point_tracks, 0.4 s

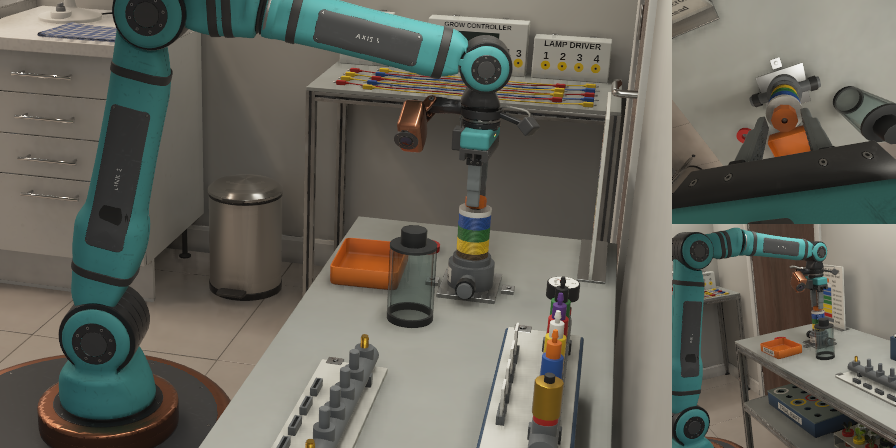R 238 -50 1901, -2 94 34, -30 32 -90, 46. Camera 767, 2 -94 -34
0: (480.1, 124.8, 1.860)
1: (479.1, 187.7, 1.931)
2: (471.6, 199.2, 1.871)

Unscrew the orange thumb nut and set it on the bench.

0: (480.7, 126.1, 1.860)
1: (488.3, 190.9, 1.923)
2: (462.9, 198.6, 1.880)
